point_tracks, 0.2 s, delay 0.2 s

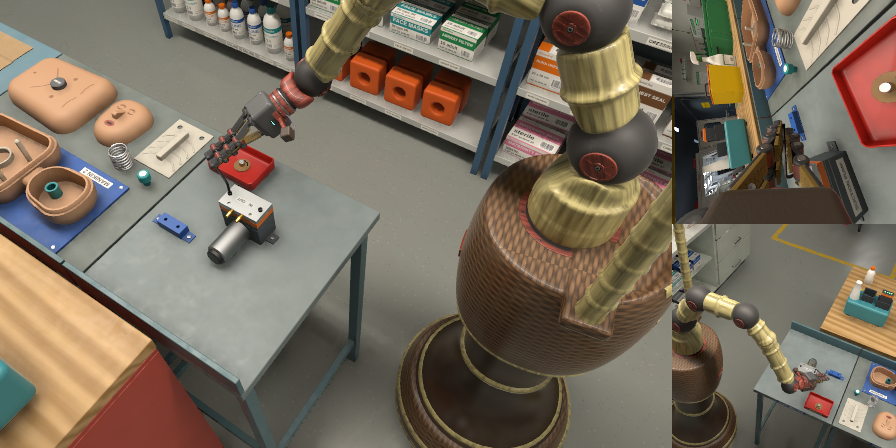R -264 -145 1195, -78 60 17, 43 31 85, 4. Base. Camera 1017, -1 -58 -81
0: (256.6, 123.1, 1.174)
1: (212.4, 155.3, 1.184)
2: (219.0, 159.7, 1.205)
base: (0.000, 0.000, 0.000)

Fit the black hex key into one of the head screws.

0: (267.2, 128.7, 1.164)
1: (220.9, 155.0, 1.189)
2: (226.7, 159.4, 1.205)
